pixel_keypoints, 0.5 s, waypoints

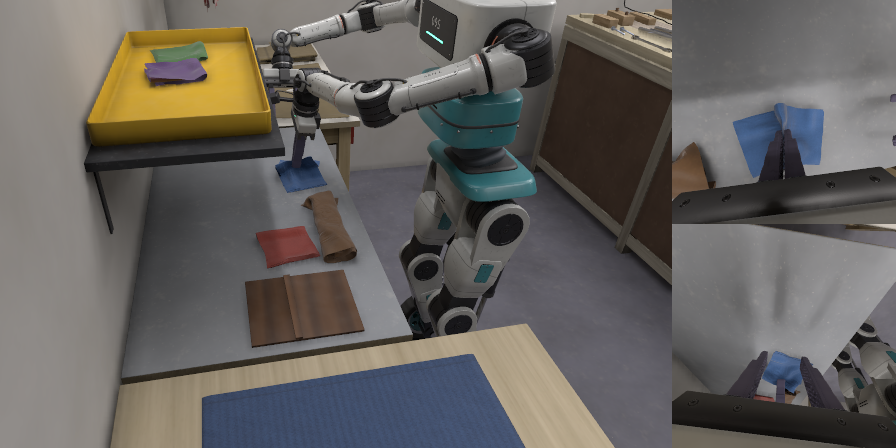R -158 -315 1651, 5 100 -1, 98 -5 21, 60. L -115 -180 1525, -19 74 65, -20 -68 71, 4. Base. Camera 756, 1 -83 -56

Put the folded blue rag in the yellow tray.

R447292500 L474289445467350439466354442 B500500500
